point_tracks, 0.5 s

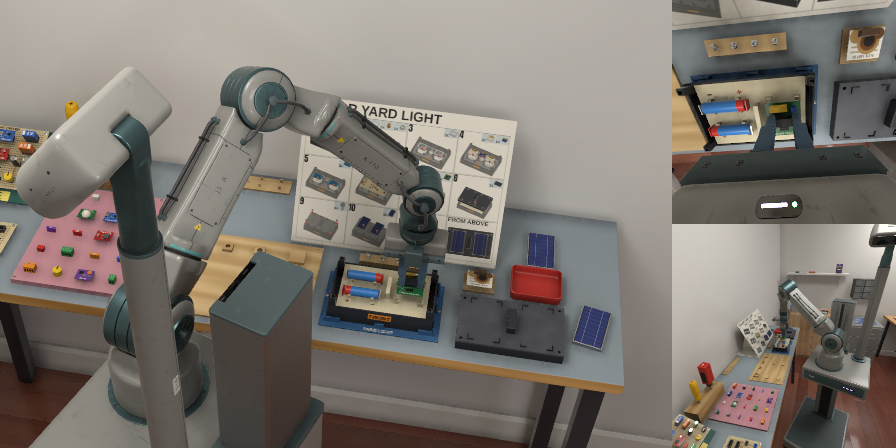R 143 105 1906, -3 73 69, 99 14 -10, 23. Base. Camera 1453, 3 -73 -69
0: (416.1, 232.8, 1.823)
1: (399.3, 277.0, 1.908)
2: (421.9, 280.2, 1.903)
base: (0.000, 0.000, 0.000)

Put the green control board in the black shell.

0: (416.3, 235.3, 1.828)
1: (401.1, 279.4, 1.912)
2: (419.6, 282.3, 1.909)
